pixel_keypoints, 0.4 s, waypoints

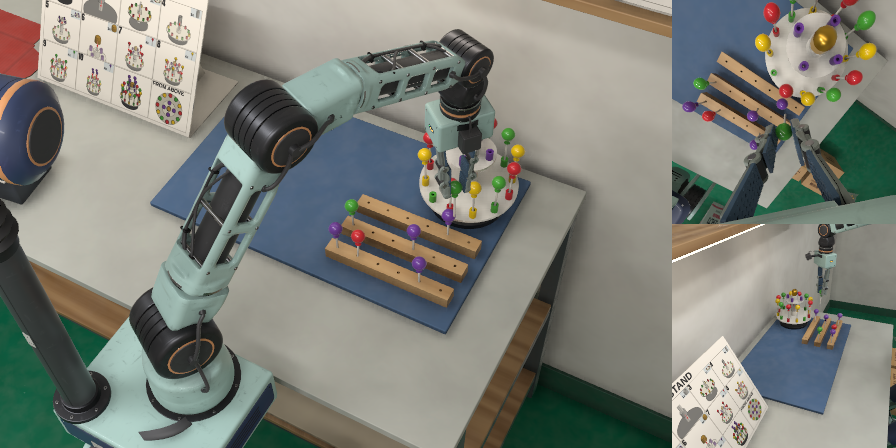R 203 -70 1585, 6 61 79, 94 -30 16, 23. Base. Camera 1421, -6 -62 -78

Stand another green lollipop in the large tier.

R596325524584403523604394522
